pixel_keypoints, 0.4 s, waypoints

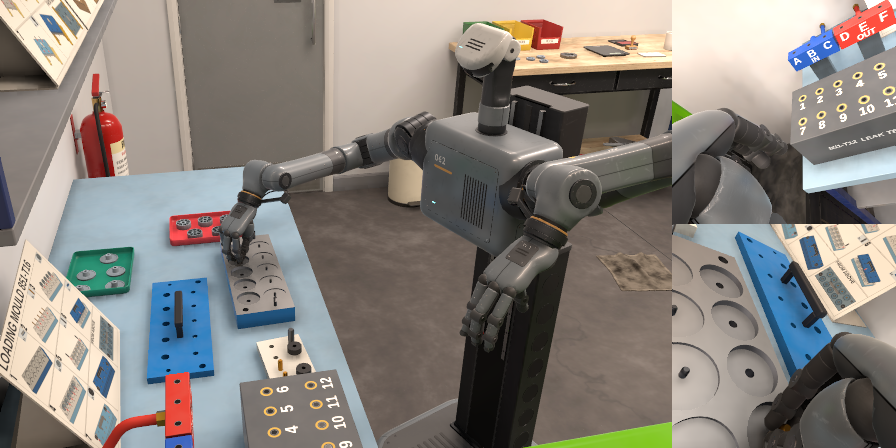R -253 84 1731, -6 90 43, -53 33 -78, 0, tips 17 36 123, 24 52 124, 6 54 124, -14 43 56. L 250 145 1022, 0 89 46, 79 -28 54, 96, tips 17 13 122, 29 -106 123, 6 -107 125, -18 -107 121. Base. Camera 928, 1 -89 -46

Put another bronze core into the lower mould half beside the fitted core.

R403481499407540500400547497t500498500i500503500m500504500r500500500 L669538500 B500500500
